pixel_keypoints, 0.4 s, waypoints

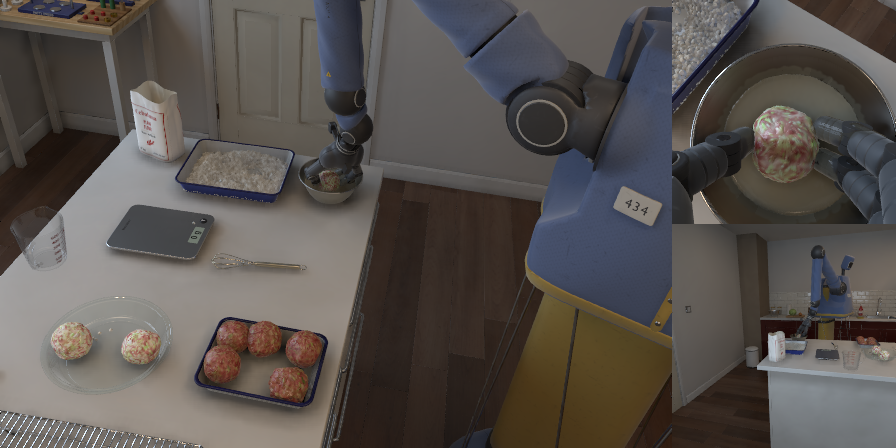R -18 -123 1636, -24 37 90, 93 -18 33, 47, tips 0 -35 177, 15 34 178, -15 35 178. Base. Camera 1890, 6 -78 -62

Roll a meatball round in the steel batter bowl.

R504405504484437506502433503t500504499i500498499m500496499 B500500501
